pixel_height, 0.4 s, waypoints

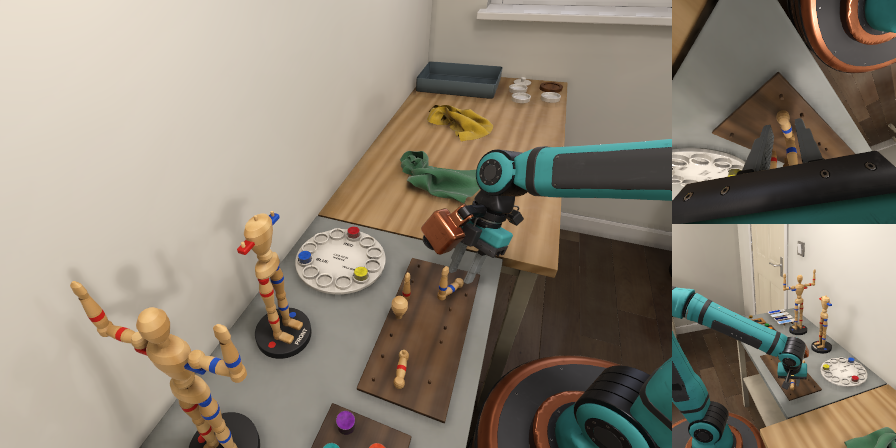R 223 631 596, -30 93 -23, 61 0 -79, 31. Camera 679, -4 63 78, 100 7 0

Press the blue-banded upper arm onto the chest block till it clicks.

R458276035500500499500
